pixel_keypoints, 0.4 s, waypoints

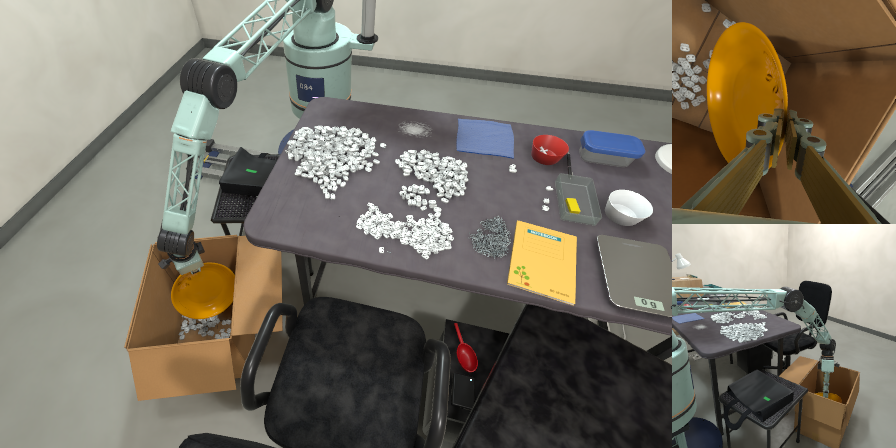R -550 168 1447, -18 35 92, -46 -86 23, 5. Base. Camera 1561, -2 -63 -77

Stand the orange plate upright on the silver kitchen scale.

R329490447342523437340520439
